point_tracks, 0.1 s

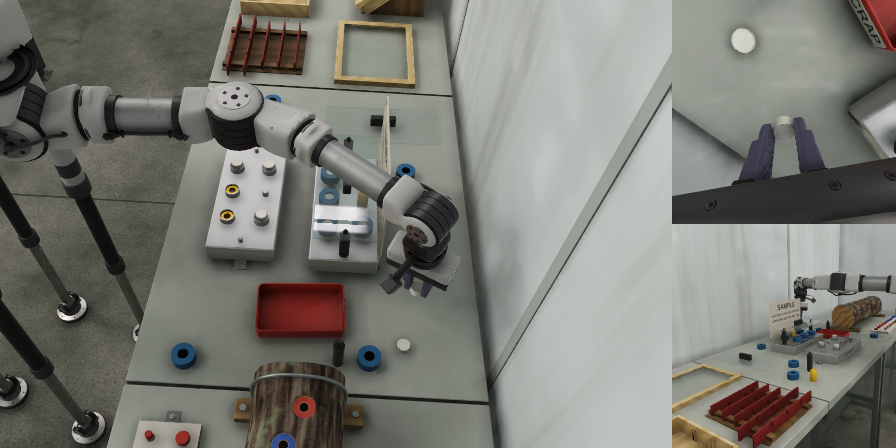R 146 111 1065, 3 53 85, -87 -41 29, 23. Base. Camera 968, 4 -62 -78
0: (422.7, 252.2, 0.963)
1: (427.3, 290.2, 1.059)
2: (405.7, 279.8, 1.071)
base: (0.000, 0.000, 0.000)

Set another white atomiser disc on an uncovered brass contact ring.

0: (406.9, 260.3, 0.926)
1: (411.8, 298.4, 1.023)
2: (391.6, 288.4, 1.034)
